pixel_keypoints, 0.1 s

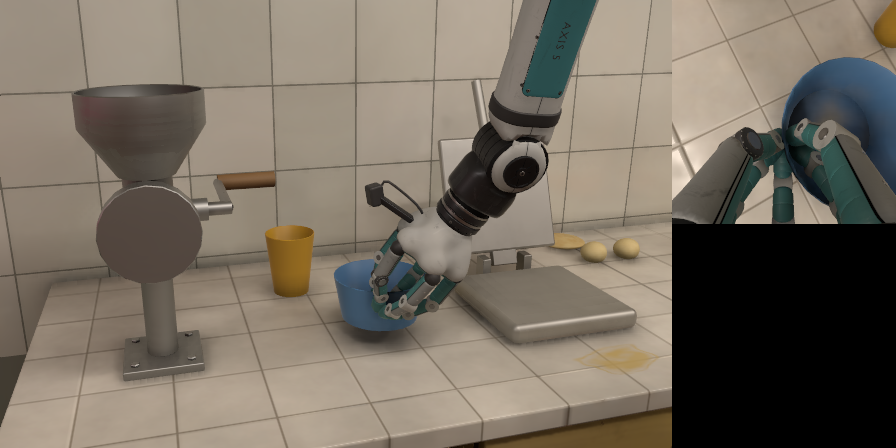R 65 104 868, -53 73 44, 79 22 57, 6, tips 0 -7 147, 13 -2 146, 7 10 146, -9 10 146, -9 -1 147. Camera 428, -1 -96 -29

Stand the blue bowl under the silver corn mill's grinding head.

R595522469532622468544626466t500512493i485503492m491488491r509489492l516503489
